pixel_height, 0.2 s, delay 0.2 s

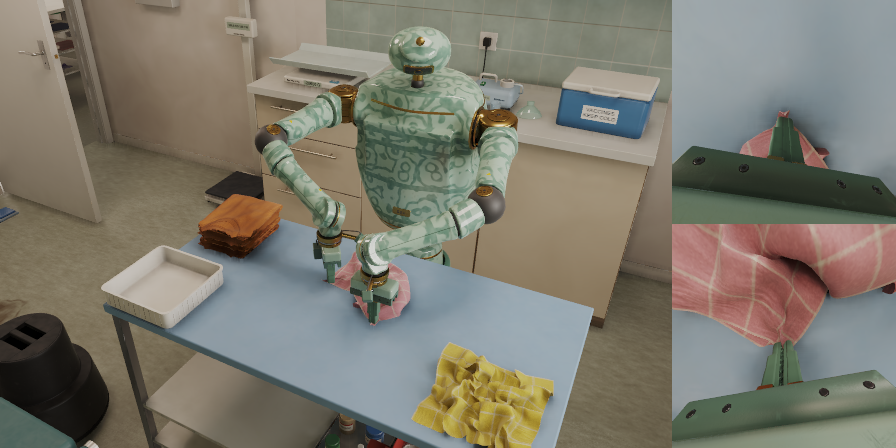R -31 987 1320, 0 100 2, 13 2 -99, 2. L 79 988 1149, 0 100 0, -88 0 47, 0. Base. Camera 1001, -1 52 85, 100 2 0

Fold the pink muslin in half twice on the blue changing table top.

R330278010500500500499 L373314022500499500525
